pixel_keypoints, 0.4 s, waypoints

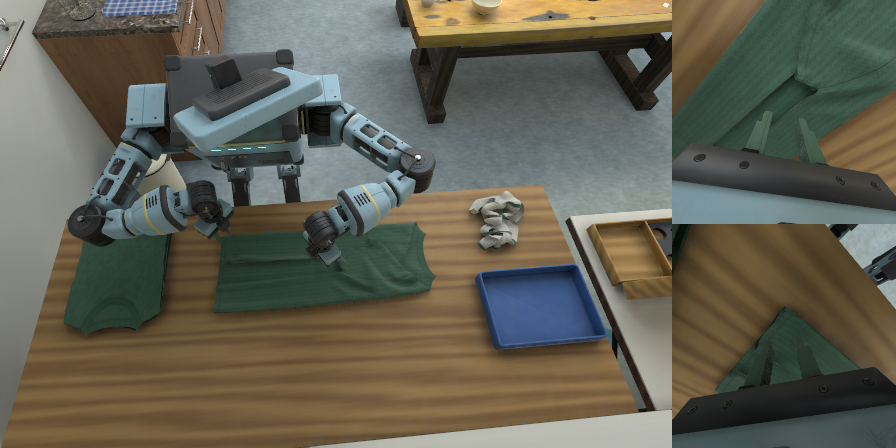R -358 32 1228, -1 49 87, 55 -73 42, 31. L -40 98 1165, -1 41 91, 63 71 -31, 33. Base. Camera 1172, 1 -49 -87

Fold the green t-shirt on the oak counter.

R378483507380520507396505506 L453555478465584479448569477 B500500500
